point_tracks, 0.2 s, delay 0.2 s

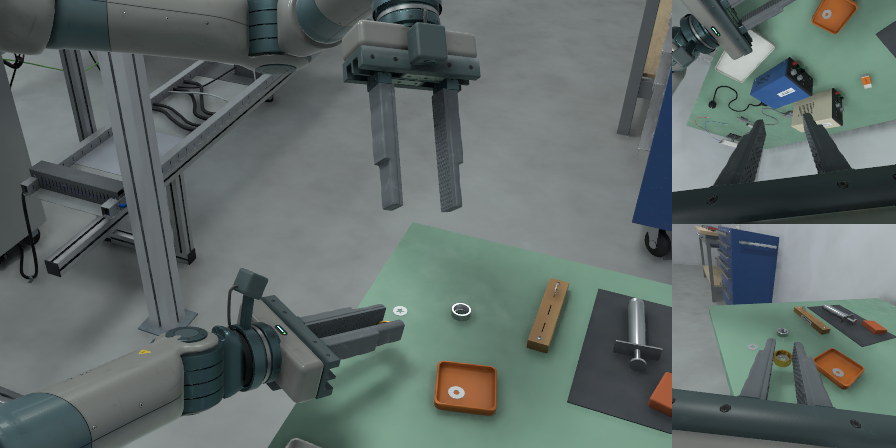R 56 118 929, 79 -10 61, 58 46 -67, 24. L 82 -26 749, 6 98 -19, 93 2 37, 52. Camera 691, -1 -82 -58
0: (300.0, 342.1, 0.856)
1: (371.1, 312.4, 0.944)
2: (394.2, 332.7, 0.914)
10: (411.4, 77.4, 0.772)
11: (453.4, 197.1, 0.763)
12: (386.9, 194.7, 0.736)

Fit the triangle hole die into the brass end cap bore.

0: (304.7, 355.1, 0.875)
1: (371.0, 331.9, 0.967)
2: (391.3, 349.6, 0.942)
10: (411.2, 77.6, 0.772)
11: (453.4, 197.4, 0.762)
12: (386.8, 195.0, 0.736)
